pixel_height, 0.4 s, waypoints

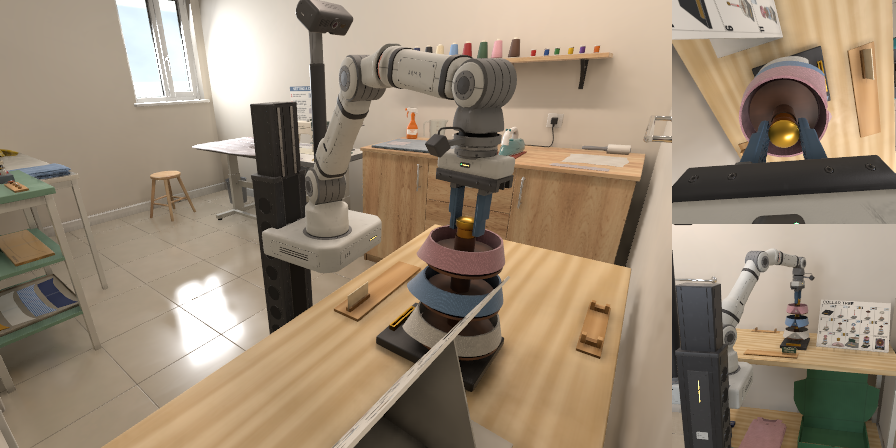R 217 233 580, -1 100 1, -60 -1 80, 35. Base. Camera 500, -1 36 93, 100 3 0

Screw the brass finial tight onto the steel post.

R467224267500500500511 B500500500
